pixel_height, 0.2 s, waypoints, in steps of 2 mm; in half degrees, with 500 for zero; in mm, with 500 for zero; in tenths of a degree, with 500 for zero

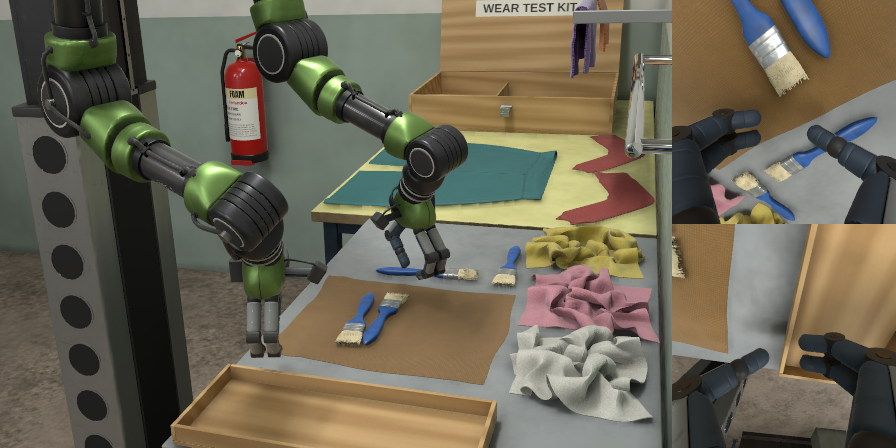R -117 543 1024, 0 100 0, -6 0 -100, 28, tips 0 -23 129, 12 22 131, -12 22 131. L 110 563 1309, 2 100 -1, -52 2 85, 44, tips 0 31 129, 12 -29 130, -12 -30 131. Base. Camera 1405, -2 34 94, 100 5 0

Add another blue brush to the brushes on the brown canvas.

R270345431500500500501t500500500i500500500m500500500 L426265420501541499501t500500500i500501500m500500500 B499500500
